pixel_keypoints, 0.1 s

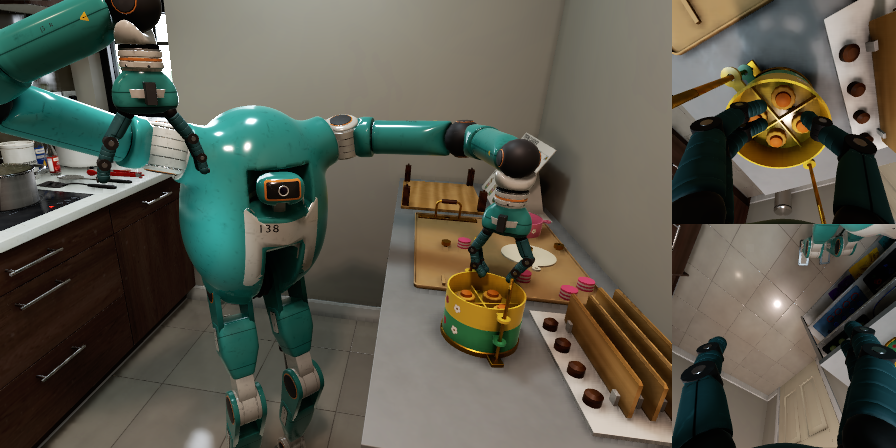R -289 -89 658, -3 93 36, 83 -17 52, 126, tips 0 -75 146, 12 74 147, -12 74 147. L 329 99 840, -3 93 36, 80 24 -56, 37, tips 0 27 145, 12 -27 146, -12 -26 146. Base. Camera 519, 3 -93 -36

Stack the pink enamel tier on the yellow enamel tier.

R310298500 L672472489677563488646549492t500499500i500500500m500500500 B500500500
